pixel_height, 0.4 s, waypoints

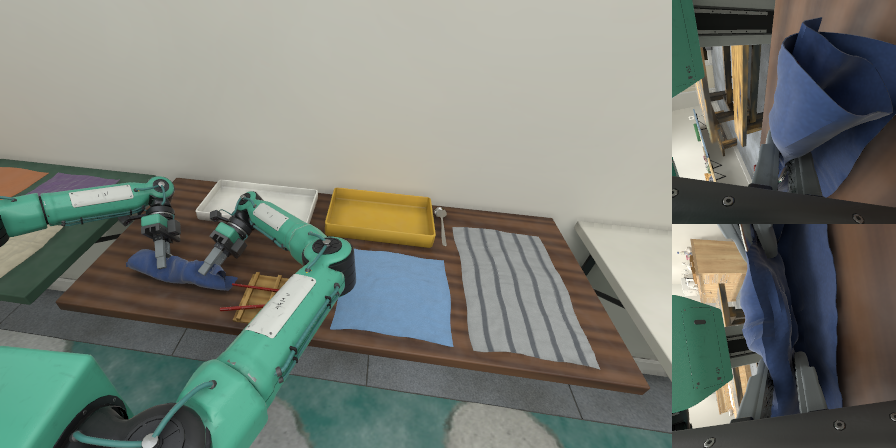R -307 659 623, -48 43 -77, 7 89 45, 20. L -421 655 640, 23 52 -82, 9 83 55, 9. Base. Camera 698, 2 62 78, 100 -4 0

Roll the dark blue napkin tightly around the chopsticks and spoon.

R206271040499499500494 L162264043501501500498 B500500500
